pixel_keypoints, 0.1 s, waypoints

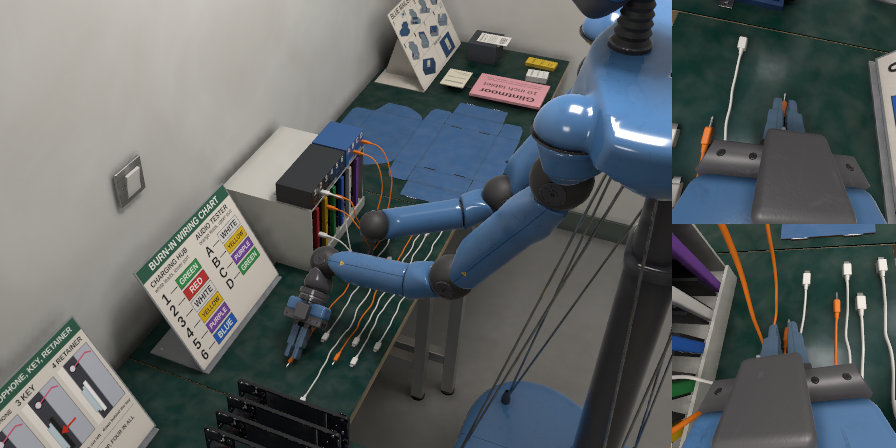R 130 15 2198, 16 5 99, 98 12 -17, 14. L -99 297 1852, -34 93 -14, -89 -27 36, 8. Base. Camera 1395, -1 -79 -62

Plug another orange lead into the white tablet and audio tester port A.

R541507503539509502551511503 L474617500452688499460692501 B501500500
